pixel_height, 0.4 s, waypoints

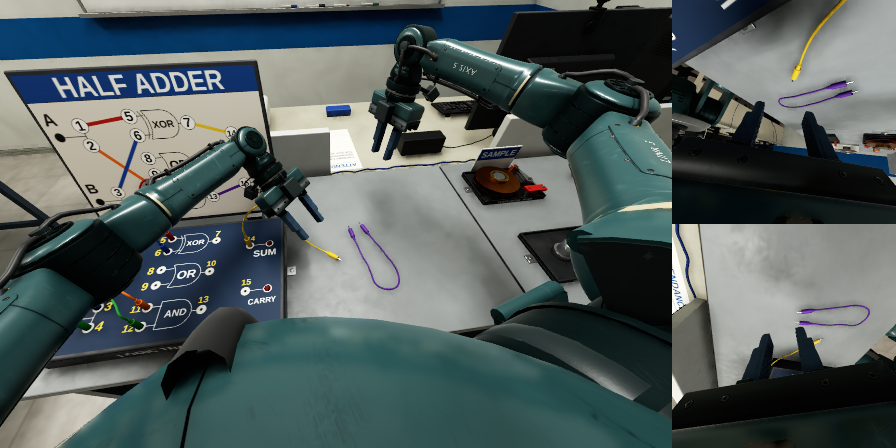R 112 335 514, -17 98 -10, 60 2 -80, 31. L -58 423 350, 57 75 -34, 52 -1 85, 50. Base. Head -22 50. Camera 535, 0 77 64, 100 0 0

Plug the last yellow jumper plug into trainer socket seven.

R381150200500500500500 L322238060497494493500 B500500500
